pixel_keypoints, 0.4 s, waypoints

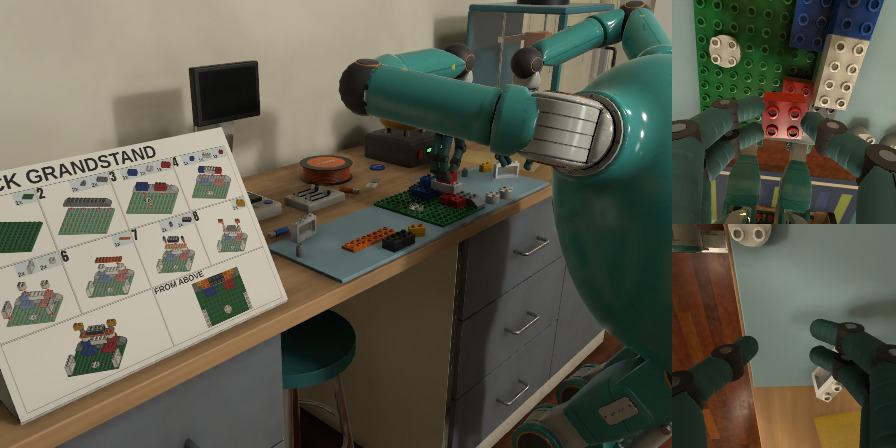R 440 -151 1517, 1 93 37, -73 -25 64, 39, tips 0 -28 145, 12 27 146, -12 27 147. L 246 -116 1366, -1 93 38, 62 -29 73, 26, tips 0 21 145, 12 -22 146, -12 -22 146. Base. Camera 494, 0 -93 -37

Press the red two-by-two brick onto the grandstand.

R683333500690409498667403501t500500500i500500500m500500500 L634343515632420510624424519t500485494i500513496m500513496 B500500500
